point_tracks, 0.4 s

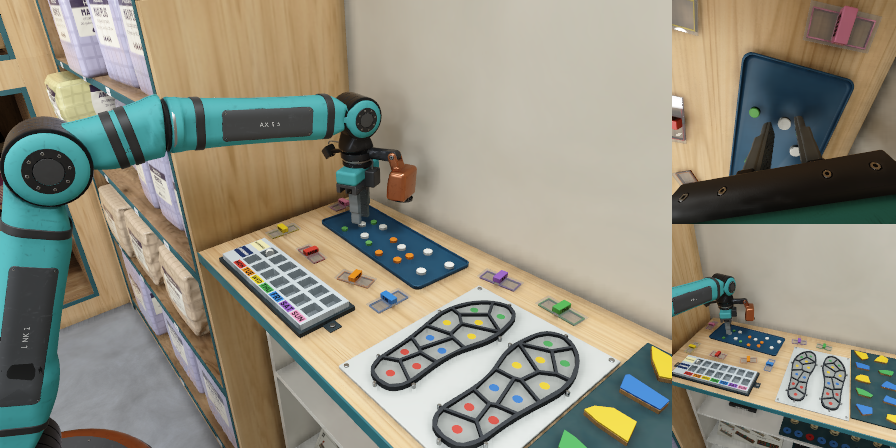R 54 -21 1102, 7 88 46, 51 -43 75, 27. Camera 523, -7 -89 -46
0: (356.8, 162.8, 1.046)
1: (354.4, 218.1, 1.084)
2: (364.4, 209.3, 1.119)

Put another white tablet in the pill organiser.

0: (357.3, 167.9, 1.052)
1: (354.8, 222.8, 1.089)
2: (364.8, 213.8, 1.125)
